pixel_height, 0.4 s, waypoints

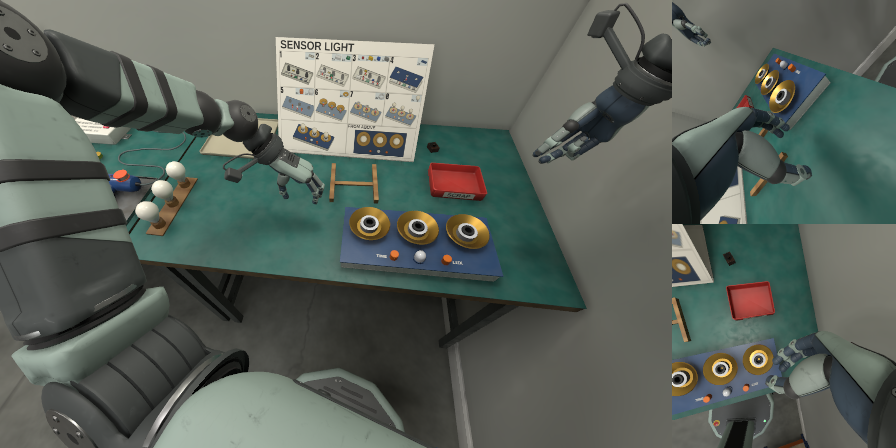R 345 286 353, -67 72 -18, 63 68 37, 15, tips 12 25 104, 20 53 105, 5 53 105, -8 34 56. L -81 453 404, 1 100 1, -99 0 12, 55, tips 13 -5 104, 20 -73 106, 5 -73 105, -8 -34 55. Base. Head 22 54. Camera 547, 0 81 58, 100 0 0

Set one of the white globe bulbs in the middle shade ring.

R543151262500500500501t500500500i500500500m500500500r500500500 L235186100500488501499t500500500i500500500m500500500r500500500 B500500500
